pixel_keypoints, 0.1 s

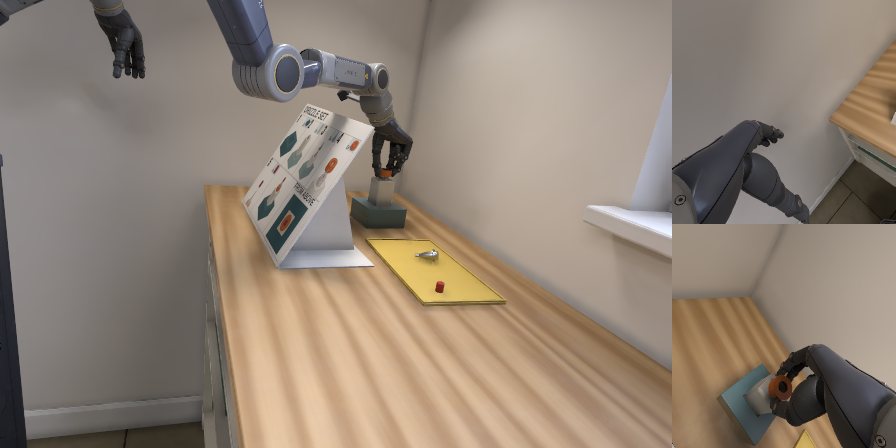R 119 -131 1158, -12 95 30, 73 -12 67, 29, tips 16 26 124, 24 70 125, 6 69 125, -10 40 61, -21 40 55. L -467 -340 1062, -11 95 30, -1 30 -95, 96, tips 15 12 123, 21 -106 124, 4 -106 125, -13 -107 122, -28 -104 102. Base. Camera 1184, 12 -95 -30

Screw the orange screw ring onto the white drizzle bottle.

R555345500545421502549417499t501512497i499493498m500495498r500500498l500500499 L292188500 B500500500
